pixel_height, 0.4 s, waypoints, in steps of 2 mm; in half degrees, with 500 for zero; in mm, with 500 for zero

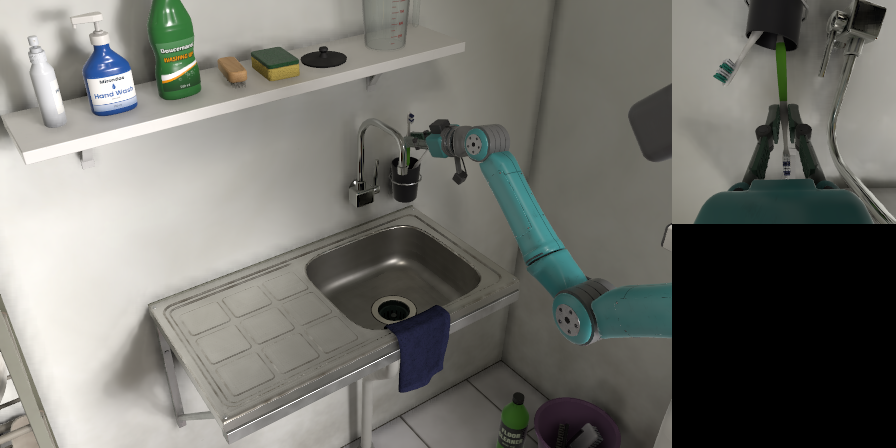R 165 692 1434, -58 31 75, -73 21 -65, 10. Camera 1790, -1 54 84, 100 2 0

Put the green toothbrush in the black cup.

R410154524483509503490
